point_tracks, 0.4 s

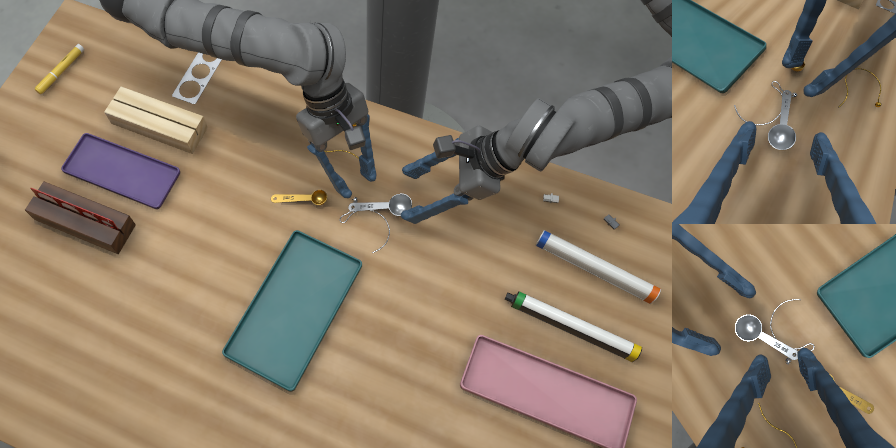R 31 -73 1166, 26 65 72, -80 55 -21, 34. L 127 -51 1163, -61 29 74, 6 -91 40, 66. Camera 1110, -4 -41 -91
0: (335.0, 123.1, 1.080)
1: (367.1, 169.3, 1.172)
2: (340.8, 187.1, 1.161)
10: (468.4, 166.4, 1.074)
11: (413.7, 168.6, 1.180)
12: (412.8, 215.7, 1.146)

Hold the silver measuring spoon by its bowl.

0: (335.1, 123.1, 1.080)
1: (367.1, 169.3, 1.172)
2: (340.9, 187.1, 1.160)
10: (455.5, 175.1, 1.100)
11: (403.1, 176.4, 1.206)
12: (401.8, 222.8, 1.171)
